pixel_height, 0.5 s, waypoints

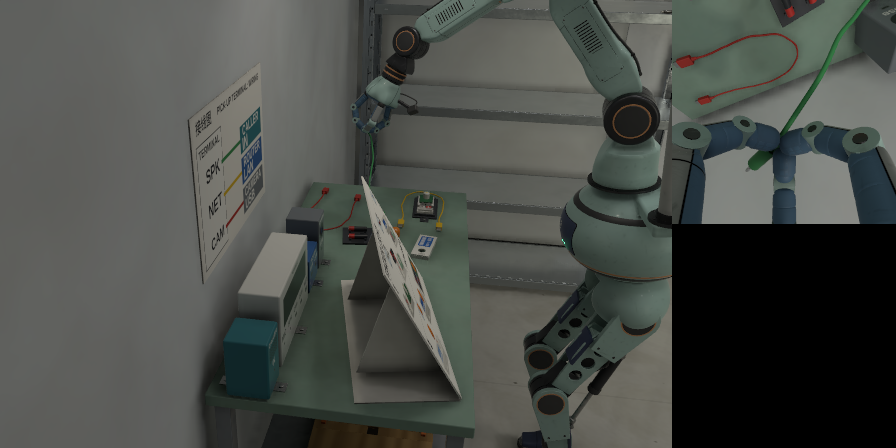R 78 533 1634, -44 90 -3, -76 -40 -52, 2, tips 0 -12 133, 3 3 133, -9 5 132. Base. Camera 797, 1 44 90, 100 -1 0

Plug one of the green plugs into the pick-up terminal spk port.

R360106330513485519498t500503498i495496496m503498498 B500500500
